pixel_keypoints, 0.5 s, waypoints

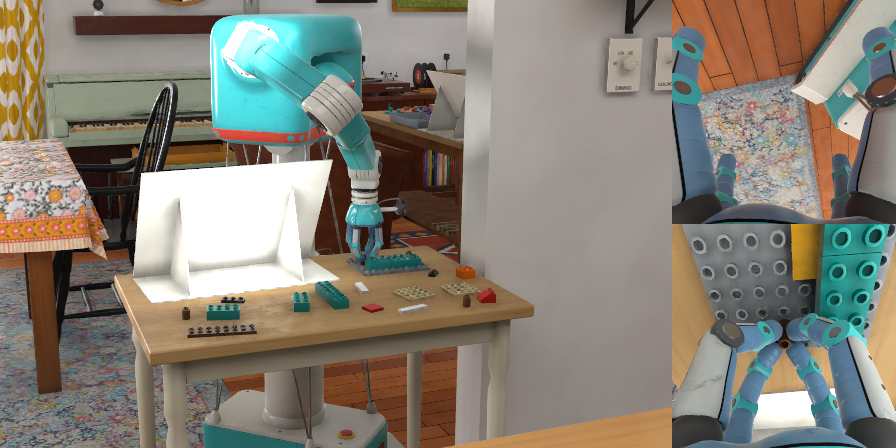R 65 72 2165, 0 97 24, -51 21 -84, 10, tips 0 -11 122, 12 0 122, 0 12 122, -11 0 123. L -95 209 2860, 5 98 17, 80 6 -59, 126, tips 0 73 123, 73 0 123, 0 -73 123, -73 0 123. Base. Camera 1339, 0 -97 -23

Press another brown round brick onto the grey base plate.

R527475501529549499525551503t500512493i481500488m500482489r520500488 L466542500487604500450596500
